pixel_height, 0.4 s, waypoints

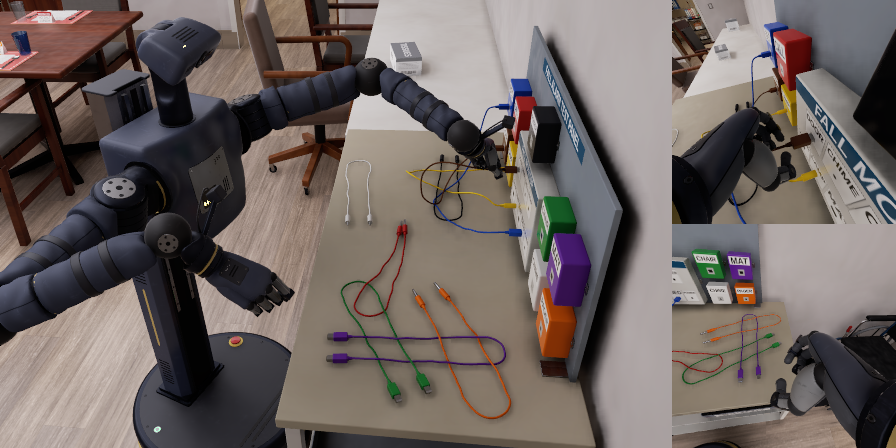R -141 717 822, 26 86 43, 85 0 -53, 14, tips 18 26 107, 18 67 108, 6 43 75, -10 40 67, -21 39 59. L 390 801 1362, 50 87 -3, -12 4 -99, 8, tips 18 -30 106, 18 -64 108, 6 -43 74, -10 -40 66, -21 -39 60. Base. Camera 941, -2 57 82, 100 4 0

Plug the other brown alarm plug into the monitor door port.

R272292224500500500500t500500500i499501500m500500501r500500500l501500500 L499172140500501500493t500496500i501506500m500500501r500499500l501500500 B500500500
